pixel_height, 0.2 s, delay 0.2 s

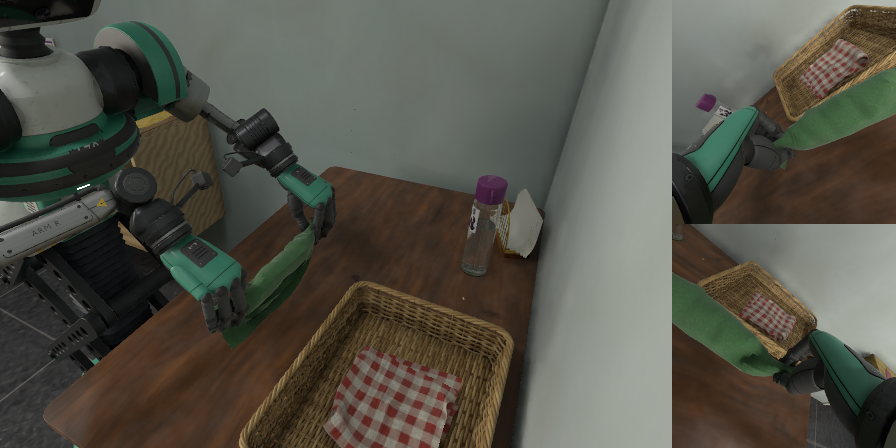R -164 444 430, 6 100 -3, 88 -7 -47, 0, tips 16 37 125, 21 51 126, 6 51 126, -13 47 122, -28 49 109. L -50 444 628, 5 100 -2, -88 6 46, 0, tips 15 -37 125, 22 -52 126, 2 -49 126, -13 -47 122, -28 -49 109. Base. Camera 589, -1 55 83, 100 2 0

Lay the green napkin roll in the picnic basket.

R247342164497502493500t504540479i497477489m499488494r500501500l500501500 L330252164496501493500t506460478i497523489m503513492r500500500l500500500 B500500500
